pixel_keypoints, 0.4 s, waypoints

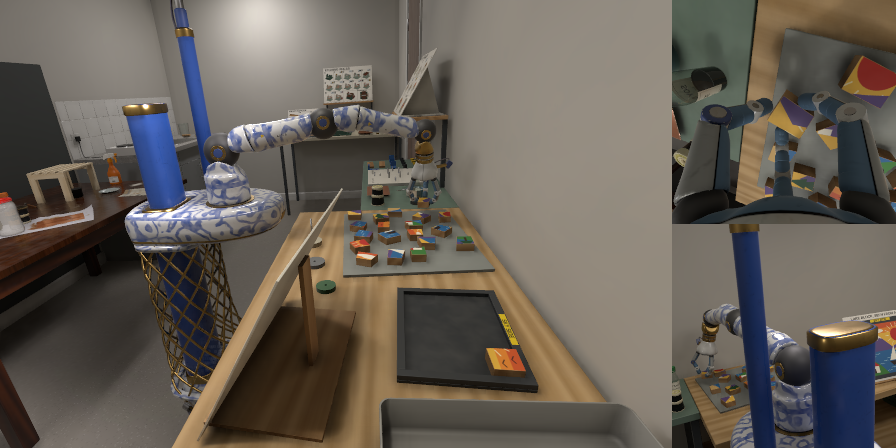R 318 -92 1276, 13 82 56, -31 57 -76, 37, tips 0 -23 145, 26 11 146, -25 11 146. Base. Camera 448, -6 -93 -35

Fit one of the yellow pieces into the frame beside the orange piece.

R584415478578457477582465484t500501500i491498497m508498497 B500500500
